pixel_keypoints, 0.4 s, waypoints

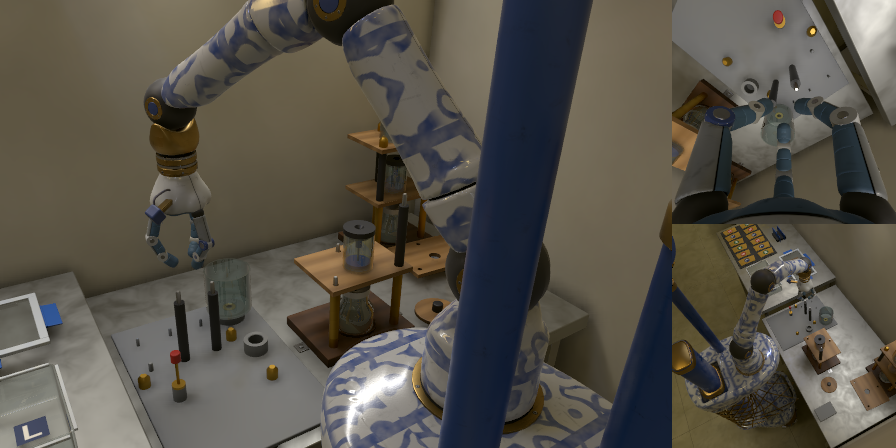R -243 53 933, -2 90 43, -78 -28 56, 29, tips 0 -23 146, 19 11 147, -20 11 147. Base. Camera 676, 3 -90 -43

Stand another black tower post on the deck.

R333477511349583512332568509t500500500i500500500m500500500 B500500500
